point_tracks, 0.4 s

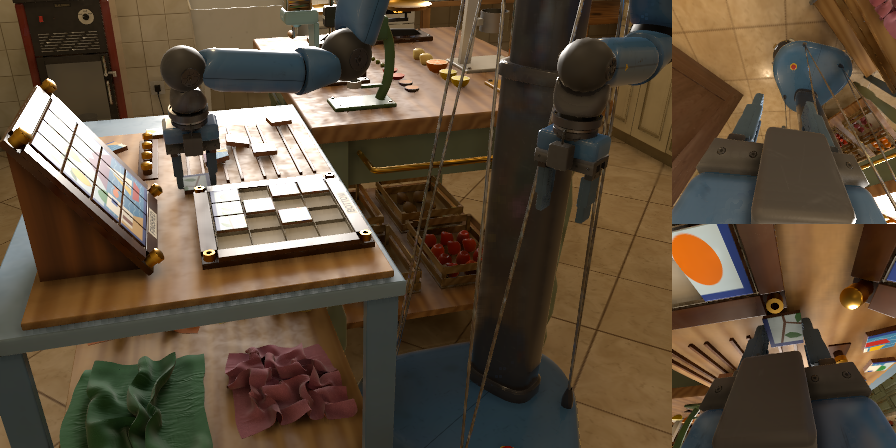R -264 -86 1223, -4 78 63, -97 13 -22, 50. L 357 -27 1019, 2 89 46, -70 -32 63, 56. Base. Camera 1399, -1 -89 -46
0: (188.8, 121.7, 1.147)
1: (214.0, 175.2, 1.231)
2: (176.6, 179.5, 1.215)
10: (573.5, 133.4, 0.963)
11: (539.9, 198.8, 1.043)
12: (584.8, 213.4, 0.994)
base: (0.000, 0.000, 0.000)

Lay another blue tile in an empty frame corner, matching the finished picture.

0: (188.1, 115.6, 1.142)
1: (212.4, 169.8, 1.224)
2: (177.1, 173.8, 1.210)
10: (573.6, 133.4, 0.963)
11: (539.9, 198.8, 1.043)
12: (584.9, 213.4, 0.994)
